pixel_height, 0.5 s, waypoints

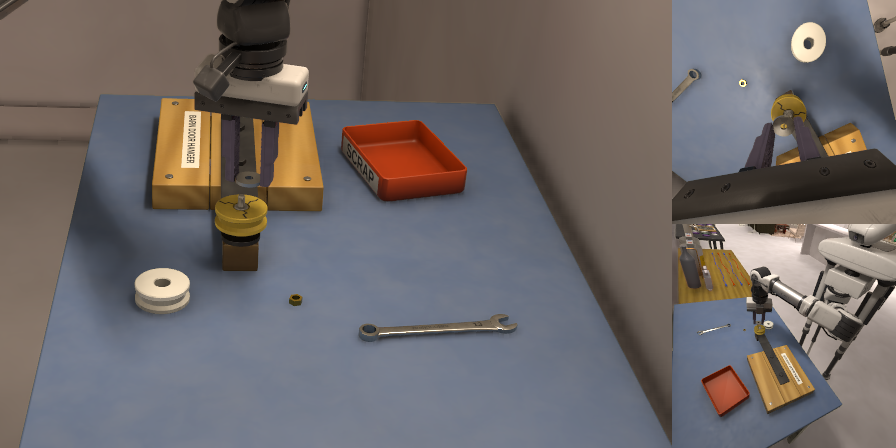R -57 561 1088, 0 100 0, -98 0 21, 28. Base. Camera 679, 3 50 87, 100 -7 0

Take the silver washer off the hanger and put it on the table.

R321207087500500500472 B500500500
